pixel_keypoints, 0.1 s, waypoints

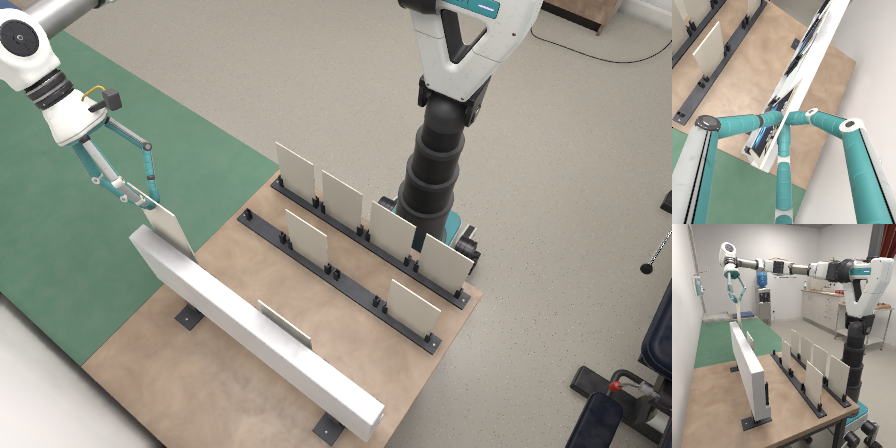R -310 -37 841, 45 71 54, -59 69 -42, 0, tips 0 -8 199, 4 3 199, -5 3 199. Base. Camera 1103, 0 -51 -86

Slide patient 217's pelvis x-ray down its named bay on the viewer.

R263384507318463506309475506t500512496i492488495m507492496 B500500500
